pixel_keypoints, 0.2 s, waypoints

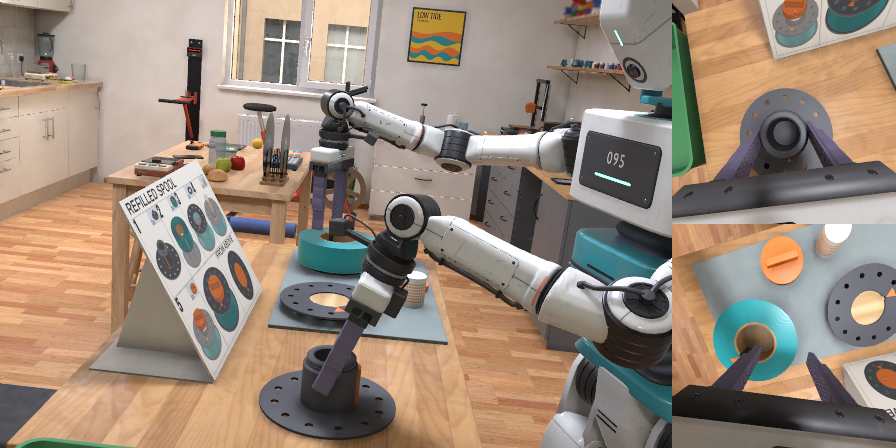R -19 -8 1556, -8 97 24, -45 18 -88, 85. L -9 212 1002, -43 86 28, 19 -22 96, 80. Camera 500, 9 -97 -24

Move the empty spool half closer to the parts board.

R495415500 L532588494501674490488711499
